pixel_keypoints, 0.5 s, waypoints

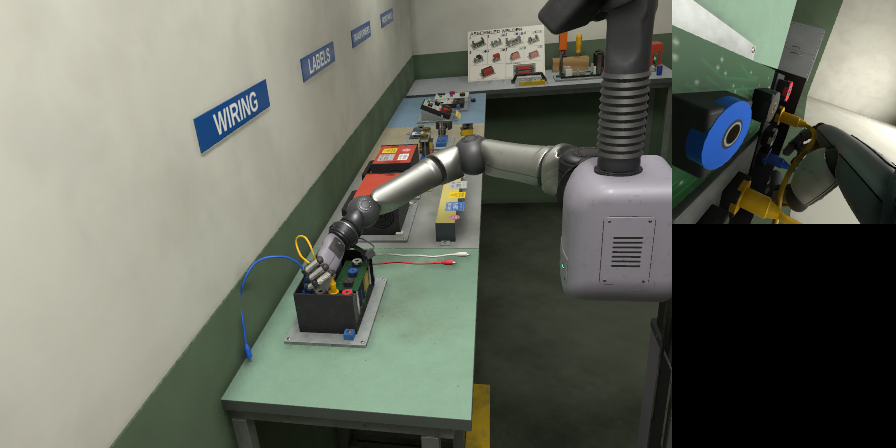R -65 123 1160, -76 62 19, 2 32 -95, 14, tips 14 21 91, 14 58 92, 5 37 61, -9 34 55. Base. Camera 1523, -12 -91 -40

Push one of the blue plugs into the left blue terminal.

R526504474478552476478563470t500497500i500499500m500500500r500500500 B500500500
